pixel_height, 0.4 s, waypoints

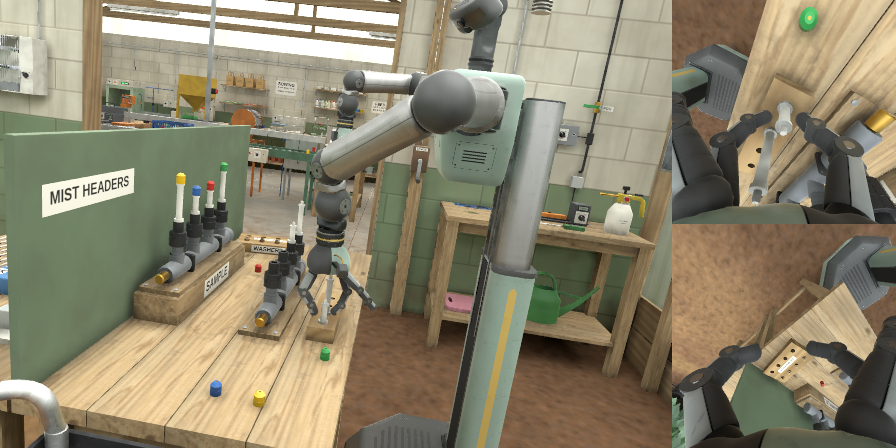R 38 200 1797, -1 100 0, 69 0 -72, 47, tips 0 -33 129, 23 103 129, 0 31 130, -23 103 129. L 25 417 994, 4 100 1, -97 4 -26, 27, tips 0 23 145, 23 -102 129, 0 -22 146, -23 -103 129. Base. Camera 483, 3 22 97, 99 -12 0

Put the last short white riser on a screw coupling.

R339167283500500500499t500500500i500500500m500500500r500500500 L323310060500500500501t500500500i500500500m500500500r500500500 B500500500
